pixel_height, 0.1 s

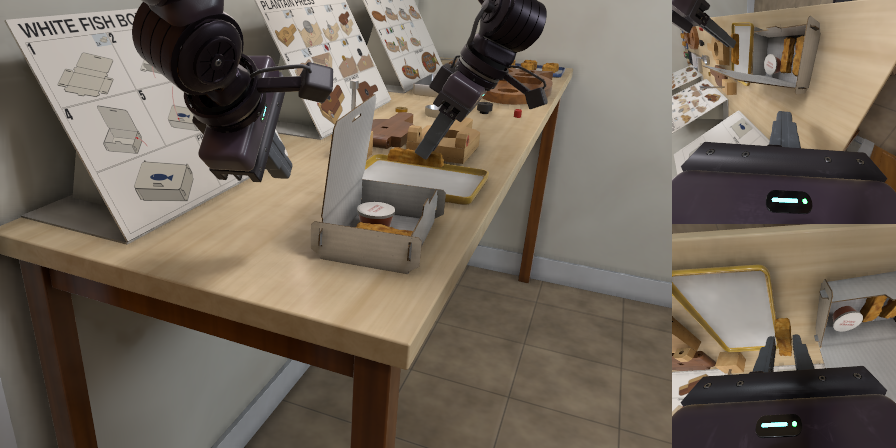R 142 253 871, -43 88 18, -38 0 -93, 24. L -57 209 630, 27 70 65, -18 71 -68, 0. Base. Camera 342, 1 40 92, 100 -2 0

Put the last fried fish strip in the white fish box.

R417152093500499500494 L278165134500500500501 B500500500
